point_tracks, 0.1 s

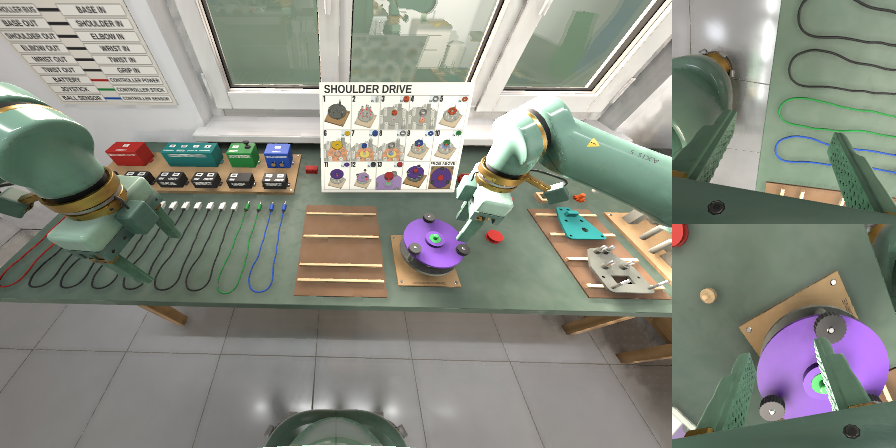R 271 4 477, 0 64 77, -31 73 -61, 50. L -298 49 375, 0 63 78, 9 -77 63, 77. Base. Head 0 51. Camera 495, 0 -63 -78
0: (493.4, 180.5, 0.384)
1: (461.8, 213.1, 0.498)
2: (463.0, 237.3, 0.455)
10: (98.1, 201.8, 0.282)
11: (172.7, 229.2, 0.405)
12: (138.6, 279.0, 0.345)
base: (0.000, 0.000, 0.000)
head: (0.000, 0.891)

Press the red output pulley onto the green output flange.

0: (514.2, 176.0, 0.400)
1: (479.3, 208.5, 0.514)
2: (481.9, 231.5, 0.472)
10: (98.1, 201.8, 0.282)
11: (172.6, 229.3, 0.405)
12: (138.5, 279.0, 0.345)
